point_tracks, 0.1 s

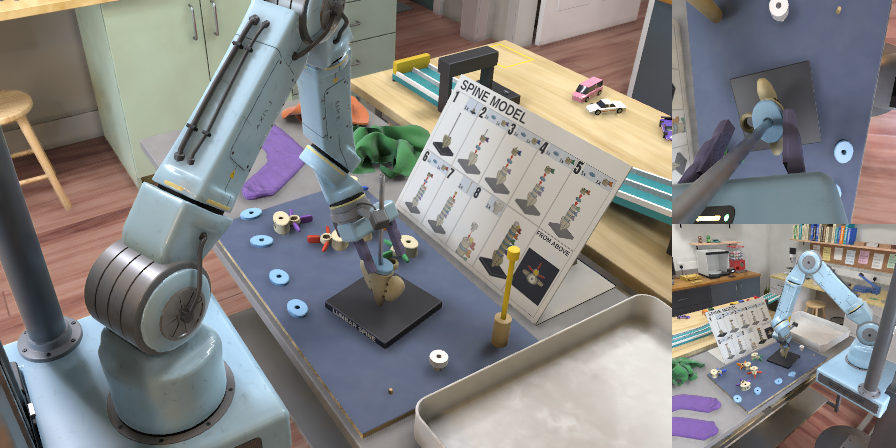R 62 68 1187, 37 91 18, -73 41 -55, 60. Base. Camera 871, -2 -82 -58
0: (345.5, 198.3, 1.165)
1: (387.9, 253.3, 1.209)
2: (354.8, 274.1, 1.165)
base: (0.000, 0.000, 0.000)

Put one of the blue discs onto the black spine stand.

0: (337.5, 191.9, 1.171)
1: (380.0, 247.0, 1.214)
2: (346.6, 267.3, 1.171)
